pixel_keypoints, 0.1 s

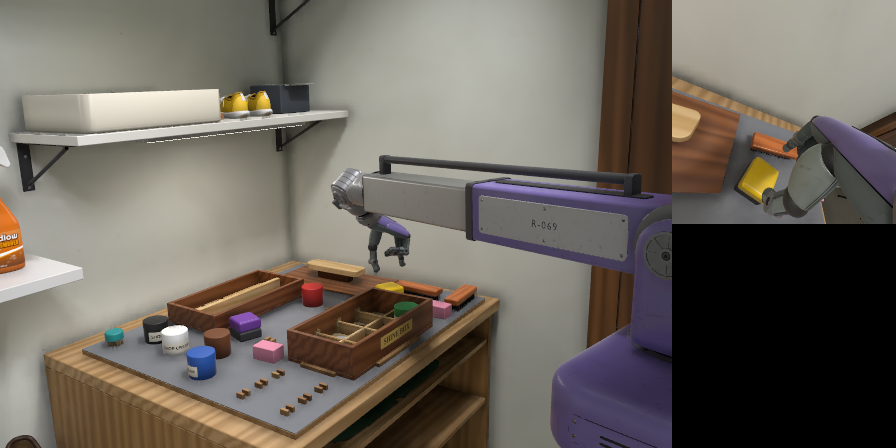R 128 95 1483, 3 97 22, 88 -14 45, 33, tips 15 12 122, 15 84 123, 7 36 87, -9 31 78, -19 32 70. Base. Camera 535, -3 -97 -22

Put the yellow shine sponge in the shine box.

R552488501541565499563558502t500495500i500504500m500500500r500500499l500500500 B500500500
